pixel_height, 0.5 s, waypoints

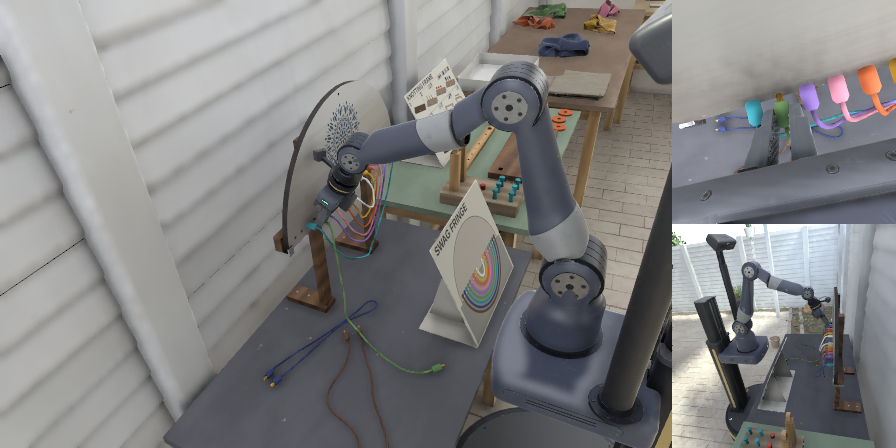R -104 698 1022, -43 87 24, 50 1 87, 13. Base. Camera 1040, -6 57 82, 99 10 0

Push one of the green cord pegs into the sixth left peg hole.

R318216343500500501487 B500500500
